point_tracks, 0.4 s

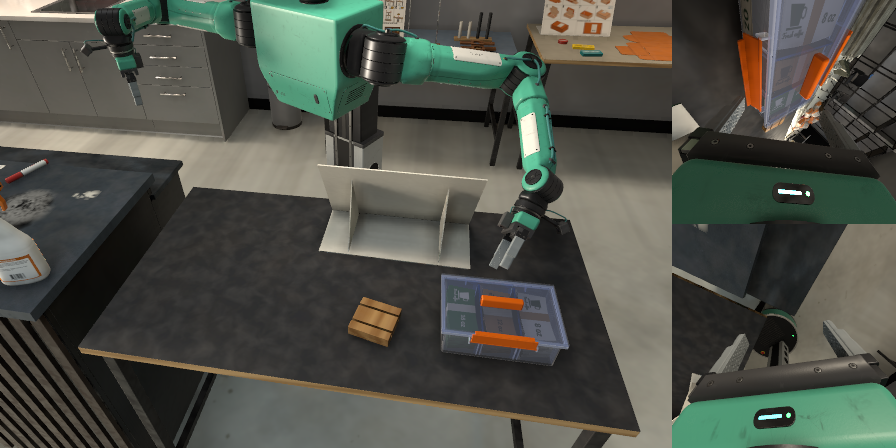R -613 -399 1396, 2 76 65, -45 -57 69, 110. L 383 91 1066, -48 88 -2, -14 -9 -99, 110. Base. Camera 893, -2 -77 -64
0: (122.0, 53.1, 1.319)
1: (137.8, 100.7, 1.352)
2: (131.4, 84.8, 1.441)
10: (523.6, 217.0, 1.068)
11: (505.7, 261.8, 1.002)
12: (493.6, 262.3, 1.130)
base: (0.000, 0.000, 0.000)

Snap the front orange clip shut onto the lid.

0: (122.1, 53.0, 1.319)
1: (137.9, 100.6, 1.352)
2: (131.5, 84.7, 1.441)
10: (521.5, 234.1, 1.084)
11: (504.3, 279.5, 1.017)
12: (492.1, 278.0, 1.146)
